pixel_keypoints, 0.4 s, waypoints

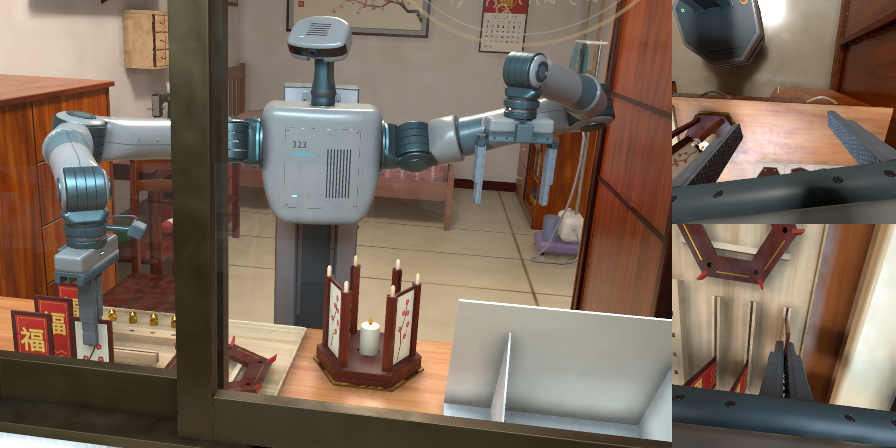R -415 191 1174, -5 96 28, -15 27 -95, 3. L 360 -54 1420, -4 96 28, 100 3 6, 128. Base. Camera 655, 4 -96 -28

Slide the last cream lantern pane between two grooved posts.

R255521488261619486255626490 L679374500 B501500500
